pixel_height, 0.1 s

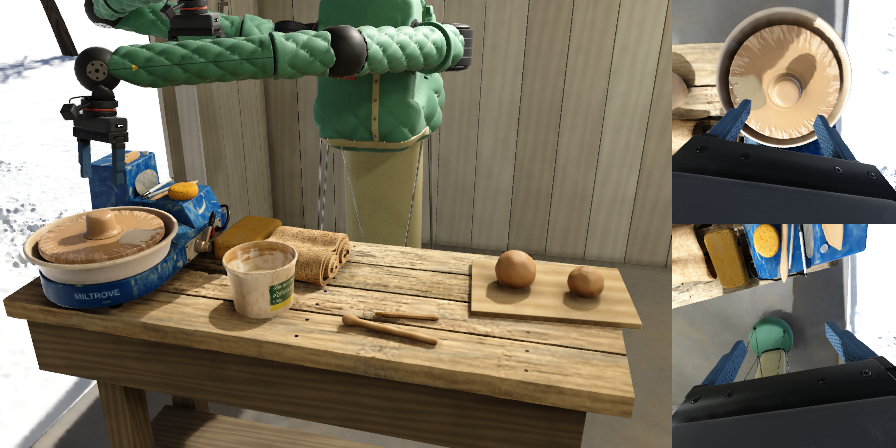R -335 238 1540, 0 100 0, -96 0 29, 110. L -486 397 1207, -10 98 -14, -85 0 53, 88. Camera 633, -1 39 92, 100 3 0

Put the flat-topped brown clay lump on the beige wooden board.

R199066394 L099188209498500500500
